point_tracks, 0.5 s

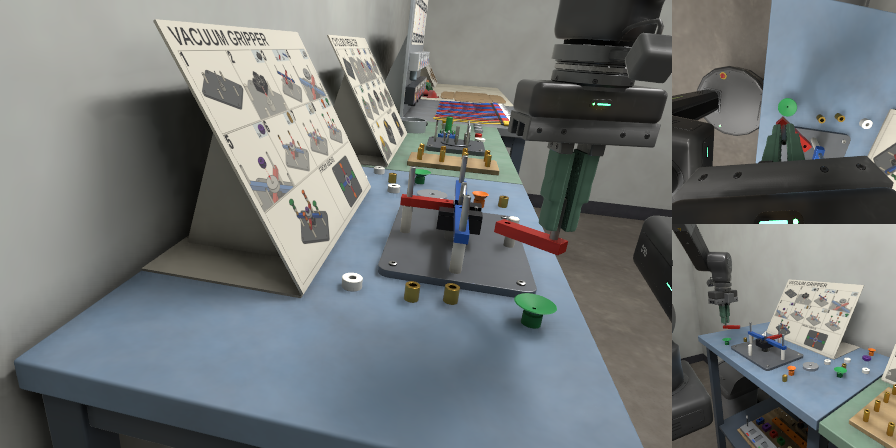R 211 -7 448, -6 93 35, -100 -5 -3, 7. Camera 257, 5 -93 -36
0: (589.4, 83.9, 0.406)
1: (572.1, 216.0, 0.449)
2: (544.2, 214.6, 0.448)

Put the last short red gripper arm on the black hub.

0: (568.0, 72.8, 0.505)
1: (550.4, 180.3, 0.553)
2: (537.9, 181.7, 0.545)
